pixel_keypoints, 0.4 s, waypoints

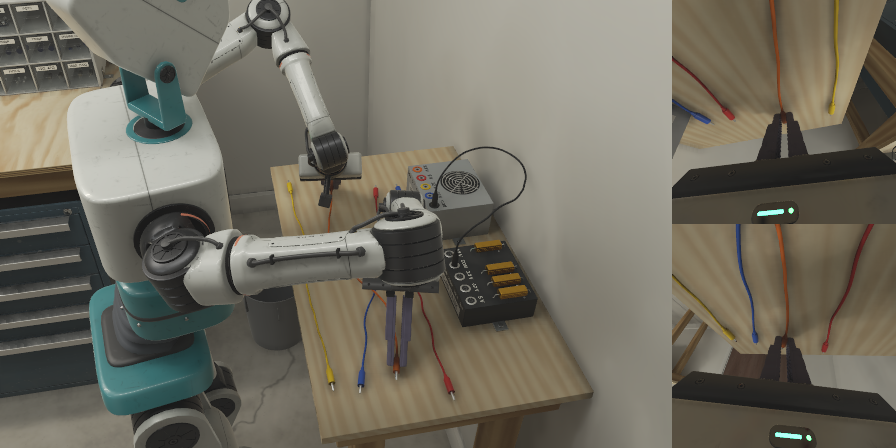R 105 231 1150, -4 100 2, 100 5 -8, 10. L -11 -93 1529, 0 18 98, -100 4 0, 10. Base. Camera 954, -1 -76 -65

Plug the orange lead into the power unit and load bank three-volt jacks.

R581516421576617455587620450 L509326455509375451517370453 B500500500
